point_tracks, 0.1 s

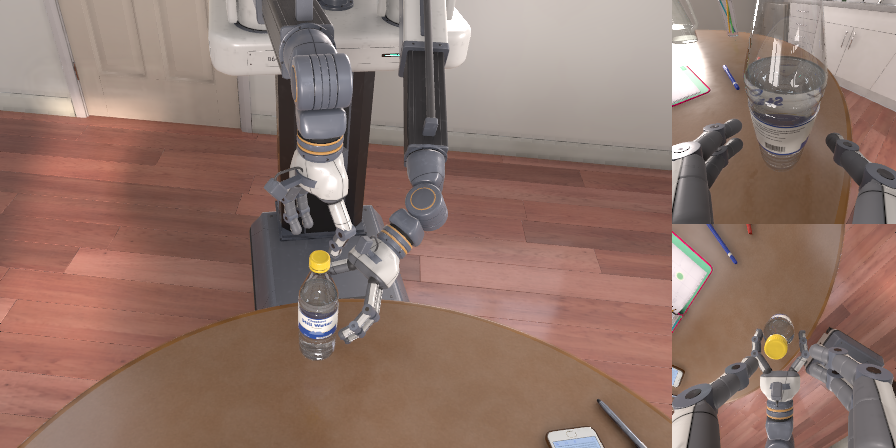R -26 16 850, -4 76 65, -67 -50 54, 55, tips 0 -37 145, 12 35 146, -12 36 147. L -13 147 970, -69 72 -11, -63 -52 57, 92, tips 0 55 146, 12 -53 147, -12 -54 147. Camera 819, 4 -76 -65
0: (318.5, 166.6, 0.772)
1: (334.3, 247.5, 0.830)
2: (300.5, 221.0, 0.871)
3: (0.000, -0.037, 0.145)
4: (0.012, 0.035, 0.146)
5: (-0.012, 0.036, 0.147)
10: (376.2, 259.1, 0.983)
11: (306.8, 291.3, 1.002)
12: (348.6, 332.3, 0.938)
13: (0.000, 0.055, 0.146)
14: (0.012, -0.053, 0.147)
15: (-0.012, -0.054, 0.147)

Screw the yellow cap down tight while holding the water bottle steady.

0: (316.4, 142.0, 0.770)
1: (332.5, 224.7, 0.828)
2: (298.5, 199.0, 0.869)
4: (0.012, 0.036, 0.146)
10: (390.6, 245.6, 0.989)
11: (321.3, 277.8, 1.009)
12: (364.0, 317.8, 0.945)
14: (0.012, -0.054, 0.147)
